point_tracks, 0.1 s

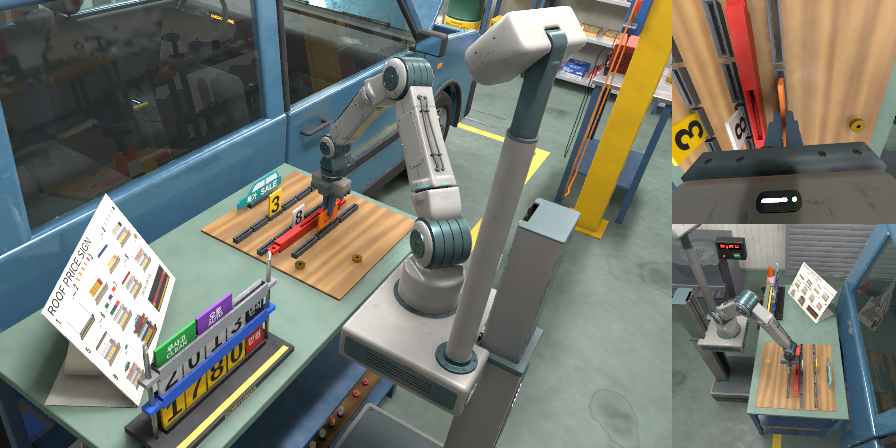R -23 -40 1784, -9 82 57, 84 37 -40, 5. Base. Camera 1905, 9 -82 -56
0: (330.8, 175.6, 1.716)
1: (324.0, 208.4, 1.790)
2: (330.8, 211.4, 1.779)
base: (0.000, 0.000, 0.000)

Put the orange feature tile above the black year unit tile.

0: (326.4, 170.0, 1.666)
1: (320.3, 204.3, 1.738)
2: (325.9, 206.8, 1.730)
